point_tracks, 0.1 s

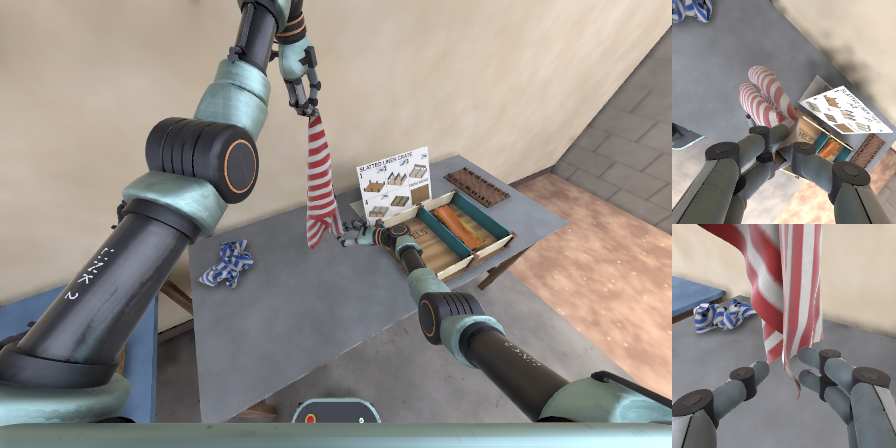R 17 35 858, -82 -5 57, 45 -66 59, 25, tips 0 -22 145, 12 20 147, -12 21 147. L -60 -273 538, 14 48 87, 48 -80 36, 0, tips 0 3 144, 12 -3 147, -12 3 145. Base. Head 0 48. Camera 852, 0 -67 -74
0: (367.8, 234.6, 0.790)
1: (336.9, 236.2, 0.845)
2: (342.1, 228.0, 0.872)
3: (0.000, -0.022, 0.145)
4: (0.012, 0.020, 0.147)
5: (-0.012, 0.021, 0.147)
10: (294.9, 52.5, 0.434)
11: (312.0, 106.8, 0.541)
12: (307.6, 112.0, 0.534)
13: (0.000, 0.003, 0.144)
14: (0.012, -0.003, 0.147)
15: (-0.012, 0.003, 0.145)
base: (0.000, 0.000, 0.000)
head: (-0.001, 0.838)

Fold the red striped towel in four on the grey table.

0: (367.9, 234.6, 0.790)
1: (337.6, 235.2, 0.848)
2: (341.6, 228.9, 0.869)
3: (0.000, -0.017, 0.145)
4: (0.012, 0.014, 0.147)
5: (-0.012, 0.015, 0.147)
10: (294.9, 52.3, 0.433)
11: (312.0, 106.7, 0.541)
12: (307.6, 111.8, 0.534)
13: (0.000, -0.023, 0.127)
14: (0.012, 0.021, 0.133)
15: (-0.012, 0.021, 0.133)
